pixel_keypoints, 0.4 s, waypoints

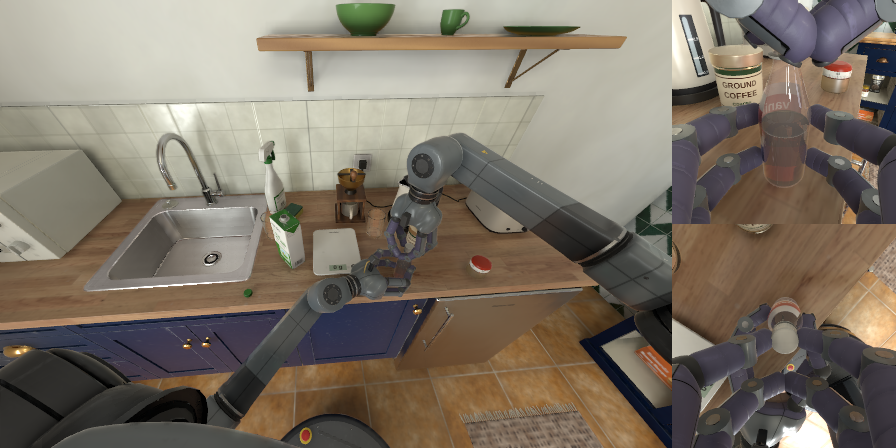R 190 71 619, 0 74 67, 68 50 -54, 16, tips 22 -17 175, 22 19 175, -22 6 174, -22 -6 174. L 201 133 690, 85 -17 50, 50 58 -64, 36, tips 22 28 175, 22 -27 176, -22 -27 175, -22 28 175. Camera 610, 0 -74 -67

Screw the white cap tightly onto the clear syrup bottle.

R575482521564525516566534522t500530484i500456474m500460472r500539472 L534580499568570507560556493t500486495i500521493m500521493r500479493
